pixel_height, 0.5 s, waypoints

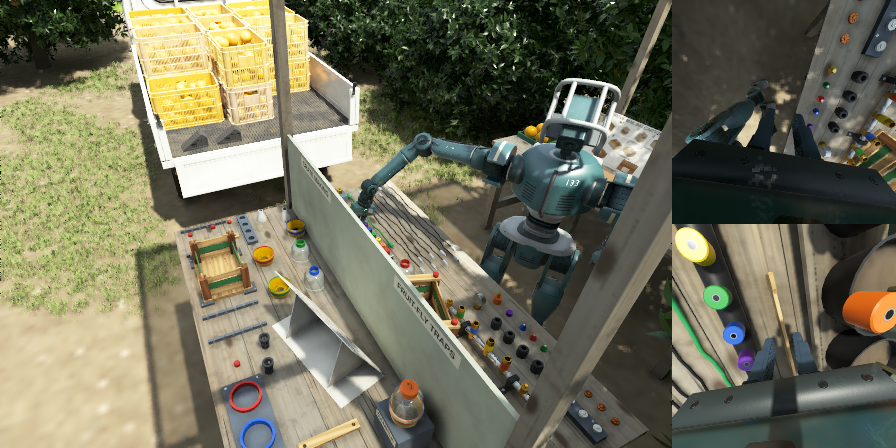R 98 1229 1585, -24 96 -11, -87 -26 -41, 26. L 877 1018 1026, 0 100 0, -91 0 -41, 26. Base. Camera 1297, 0 61 79, 100 0 0

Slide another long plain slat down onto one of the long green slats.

R353233025500501501500 B500500500
